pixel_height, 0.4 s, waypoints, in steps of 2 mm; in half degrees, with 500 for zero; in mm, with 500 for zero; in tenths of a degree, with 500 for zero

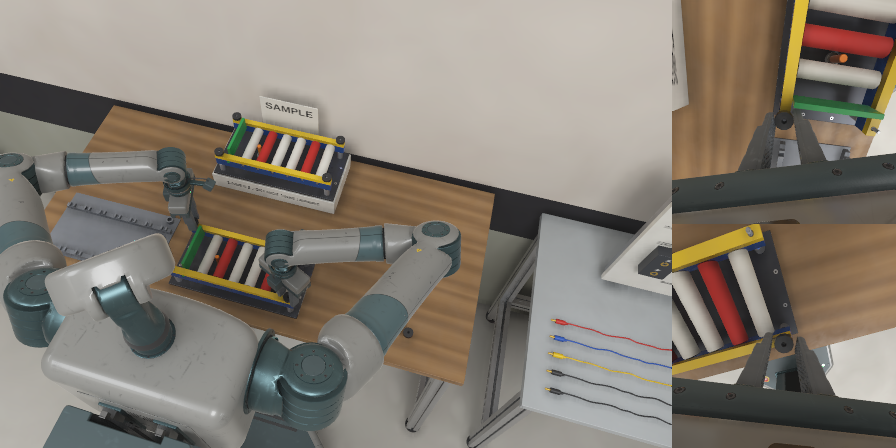R -109 1339 588, 0 100 -1, 76 0 -65, 34. L -386 1339 817, 0 100 0, 1 0 -100, 27. Base. Camera 2235, 1 86 52, 100 -1 0

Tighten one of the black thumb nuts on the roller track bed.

R287295449500387501500 L193220448501584500473 B500500500
